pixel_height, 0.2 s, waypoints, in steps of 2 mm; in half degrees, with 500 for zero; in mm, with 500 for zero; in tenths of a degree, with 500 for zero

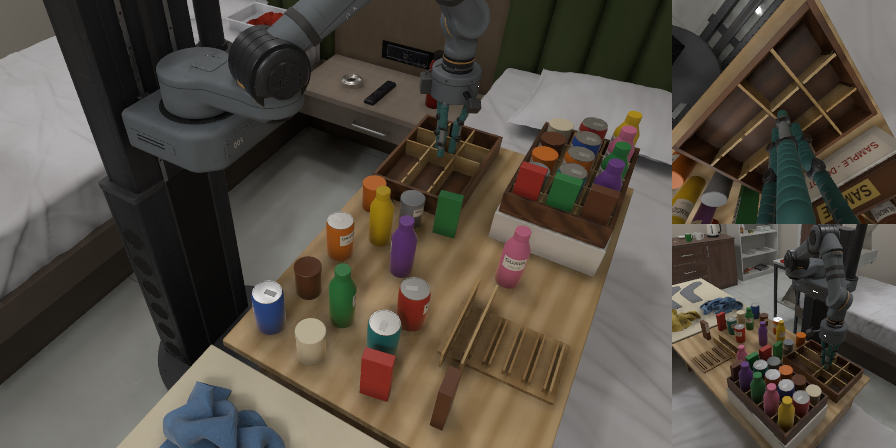R 249 703 1004, 1 100 1, 52 -1 86, 21. Base. Camera 1562, 0 69 73, 100 0 0

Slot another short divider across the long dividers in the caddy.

R446137448500506500500 B500500500
